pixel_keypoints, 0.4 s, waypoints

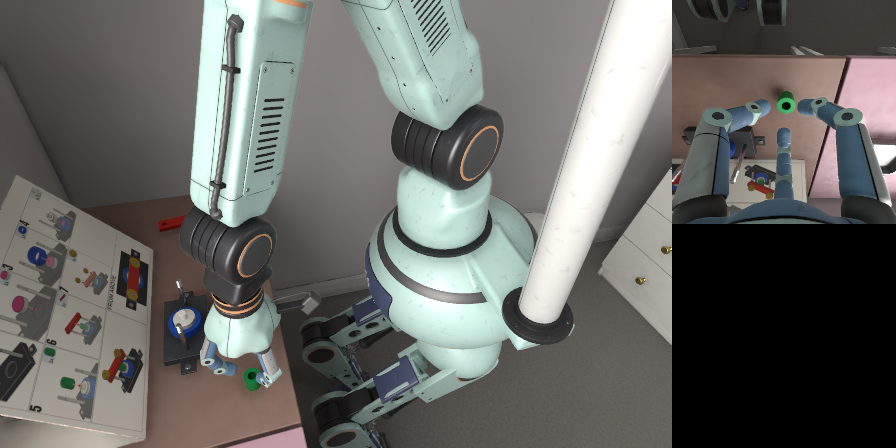R -125 201 595, -6 74 67, -23 65 -73, 37, tips 0 -27 147, 23 13 147, -23 13 146. Base. Camera 610, 5 -74 -67

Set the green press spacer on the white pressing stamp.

R408658545423698539408754537i500500500m500500500
